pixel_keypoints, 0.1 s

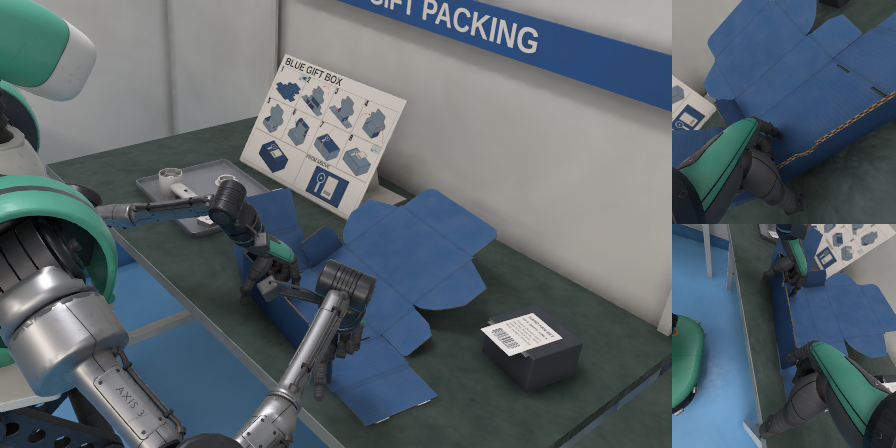R -22 225 1105, -12 93 34, 3 -34 94, 70, tips 15 -12 123, 16 103 125, 6 43 74, -10 40 66, -21 39 59. L -122 133 1359, -17 89 42, -83 10 -55, 65, tips 16 8 122, 15 -100 125, 6 -44 74, -10 -40 66, -21 -39 59. Base. Camera 817, 6 -87 -49

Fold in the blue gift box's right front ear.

R509599522499726520500680522t500500500i500503499m500500500r500500500l500500500 L443529506416615508449608502t499500500i501509502m500499499r500500500l500500500 B500500500
